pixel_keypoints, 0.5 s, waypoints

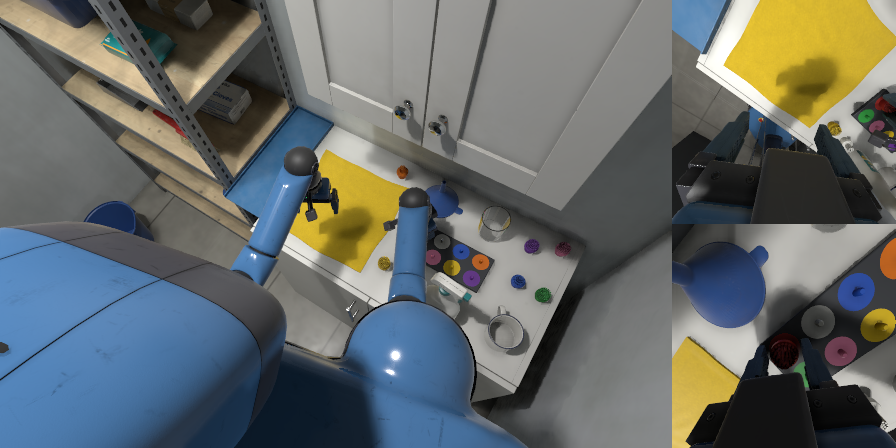R 264 13 1293, 30 31 90, 45 79 -42, 48. L -52 -45 1172, 11 41 90, 99 2 -13, 94. Base. Camera 1246, -11 -41 -91

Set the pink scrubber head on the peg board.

R601460440598476445611502438 L472442500 B500500500
